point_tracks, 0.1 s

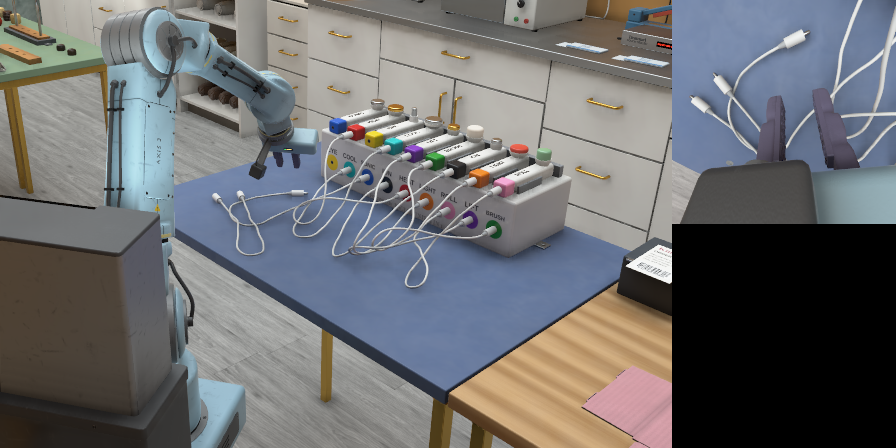R -108 -127 1616, 7 53 84, 99 9 -14, 23. Camera 706, 2 -90 -44
0: (273.3, 121.7, 1.515)
1: (271.1, 158.9, 1.619)
2: (292.0, 160.6, 1.613)

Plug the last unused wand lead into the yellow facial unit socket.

0: (253.8, 128.1, 1.525)
1: (248.0, 164.9, 1.628)
2: (269.4, 165.6, 1.627)
